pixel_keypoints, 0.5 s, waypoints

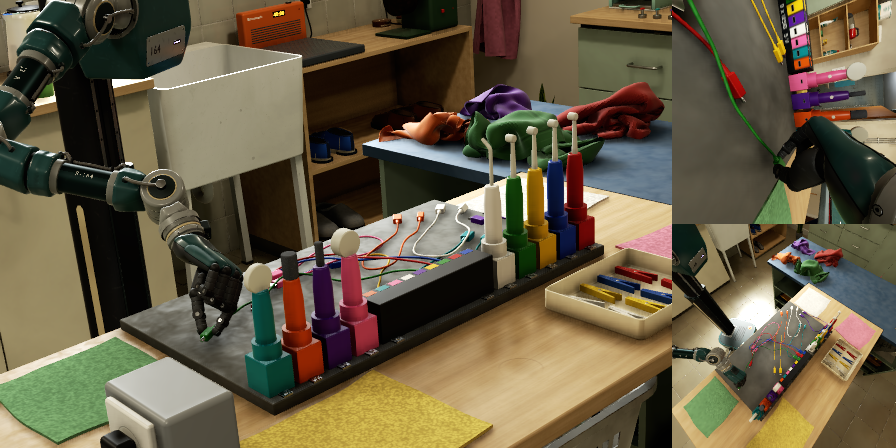R -187 153 1584, -11 97 -23, 93 2 -38, 2, tips 14 34 124, 16 57 126, 6 44 64, -10 41 57, -22 41 52. Base. Camera 710, -8 -94 -34

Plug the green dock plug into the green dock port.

R426475520418587517429587520t502510497i501490497m500500499r499502499l500501500 B500500500
